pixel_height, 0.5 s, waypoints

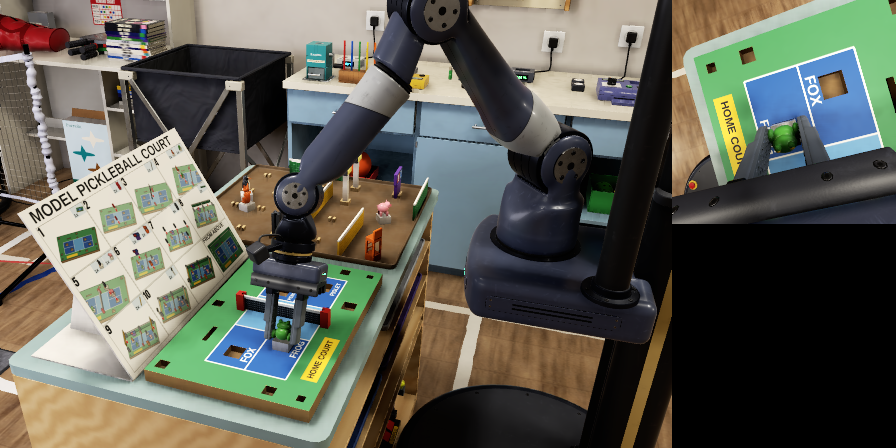R -78 605 827, -11 93 -35, -95 0 32, 33. Base. Camera 656, 1 44 90, 100 -1 0

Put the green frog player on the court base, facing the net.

R282338040500500500467 B500500500
